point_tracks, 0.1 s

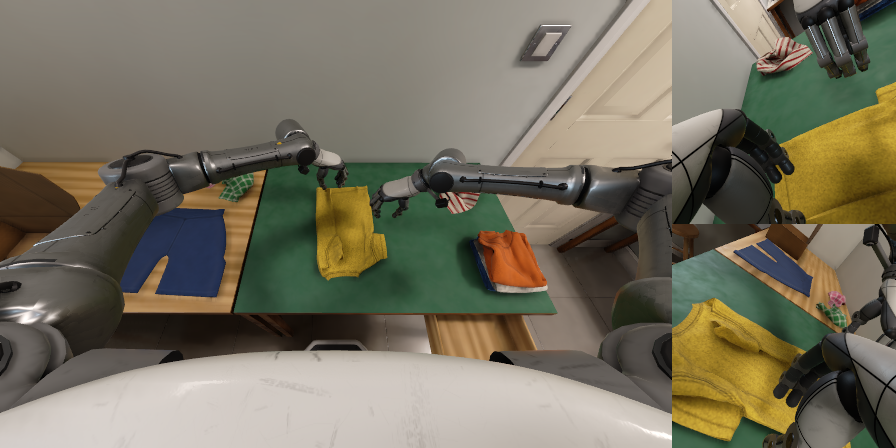R 166 -33 730, -3 55 83, -99 -14 6, 37, tips 14 25 134, 25 77 136, 6 77 135, -11 77 132. L -14 -138 790, -2 55 83, -94 27 -19, 37, tips 14 -25 134, 25 -77 135, 6 -77 135, -11 -77 132. Base. Head 0 56. Camera 1496, 0 -55 -83
0: (395.0, 187.6, 0.630)
1: (394.6, 214.0, 0.729)
2: (377.2, 211.6, 0.732)
3: (0.014, 0.025, 0.134)
4: (0.025, 0.077, 0.136)
5: (0.006, 0.077, 0.135)
6: (-0.011, 0.077, 0.132)
10: (330.9, 156.7, 0.690)
11: (323.3, 185.8, 0.784)
12: (338.5, 182.0, 0.795)
13: (0.014, -0.025, 0.134)
14: (0.025, -0.077, 0.135)
15: (0.006, -0.077, 0.135)
16: (-0.011, -0.077, 0.132)
base: (0.000, 0.000, 0.000)
head: (0.002, 0.978)

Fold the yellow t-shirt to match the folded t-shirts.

0: (399.5, 181.9, 0.639)
1: (398.7, 208.8, 0.736)
2: (381.5, 206.3, 0.741)
4: (0.024, 0.078, 0.136)
6: (-0.011, 0.077, 0.131)
10: (328.2, 157.3, 0.682)
11: (320.8, 186.7, 0.777)
12: (336.1, 182.8, 0.788)
15: (0.007, -0.078, 0.135)
16: (-0.011, -0.078, 0.132)
